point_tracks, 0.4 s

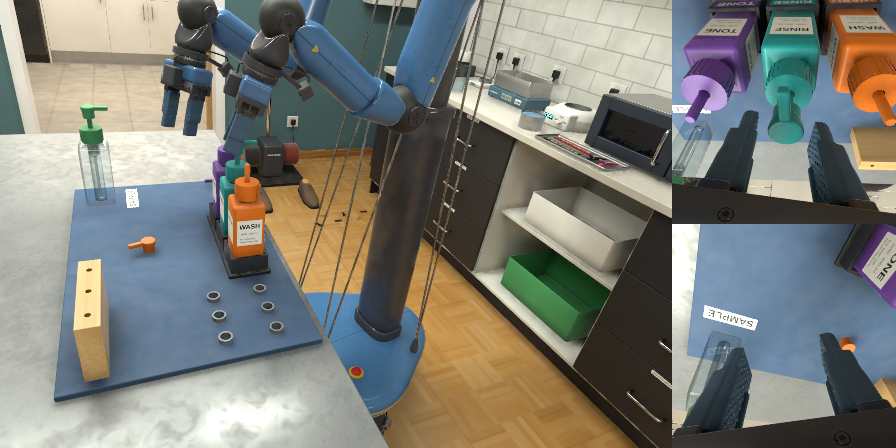R -325 -204 958, -26 92 29, 81 37 -46, 58. L -184 -148 826, -44 81 39, 19 50 -84, 42. Base. Camera 532, 12 -86 -50
0: (187.9, 65.4, 0.924)
1: (166.2, 119.4, 0.976)
2: (190.8, 129.6, 0.940)
10: (256.9, 77.7, 0.779)
11: (231.7, 146.7, 0.799)
12: (231.8, 134.3, 0.852)
base: (0.000, 0.000, 0.000)

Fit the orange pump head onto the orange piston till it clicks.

0: (181.8, 68.9, 0.892)
1: (161.3, 125.2, 0.943)
2: (183.0, 134.6, 0.911)
10: (261.9, 62.8, 0.766)
11: (235.5, 133.1, 0.783)
12: (233.5, 121.4, 0.835)
